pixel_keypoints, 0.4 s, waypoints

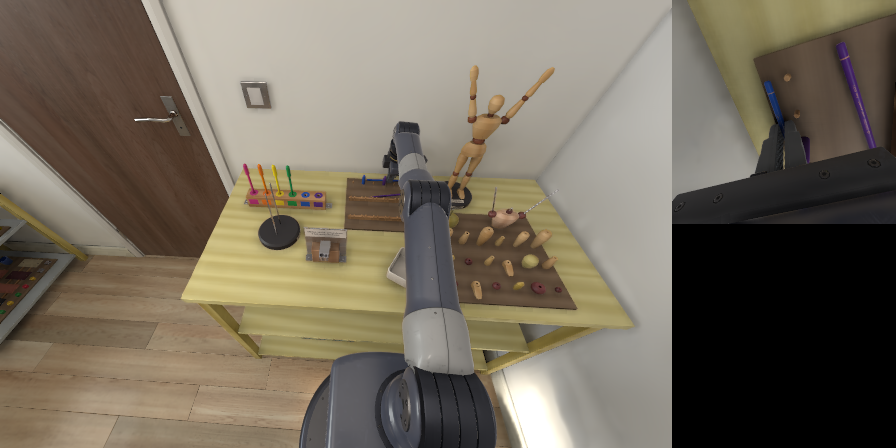R 210 -177 984, -4 47 88, -4 88 -47, 6. Base. Head 4 50. Camera 662, 0 -64 -77

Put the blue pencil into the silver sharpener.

R562386445553419448553424453 B500500500 E500499
